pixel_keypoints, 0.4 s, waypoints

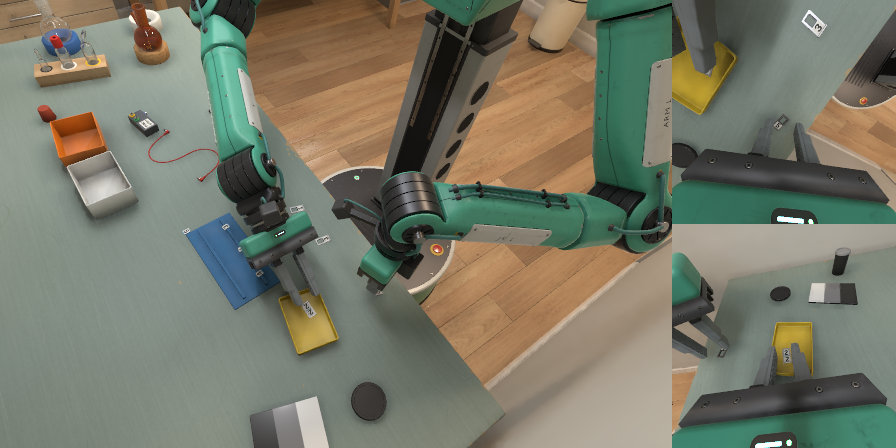R -51 112 636, 42 90 12, -81 44 -39, 21. L 75 94 676, -10 55 83, 60 -63 49, 30. Camera 631, 9 -56 -82

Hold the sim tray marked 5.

R436503500479592500457611500 L574542471555563485534593484
